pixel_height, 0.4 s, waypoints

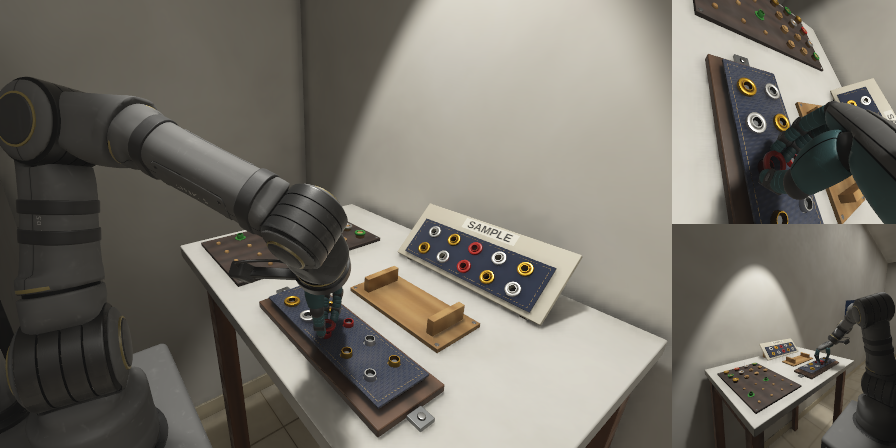R -16 320 426, 0 100 0, 25 0 97, 19, tips 13 23 104, 18 54 105, 4 55 105. Base. Camera 359, 0 38 93, 100 0 0

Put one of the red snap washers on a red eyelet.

R324323035500500500486t501509498i499494498m499498499 B500500500
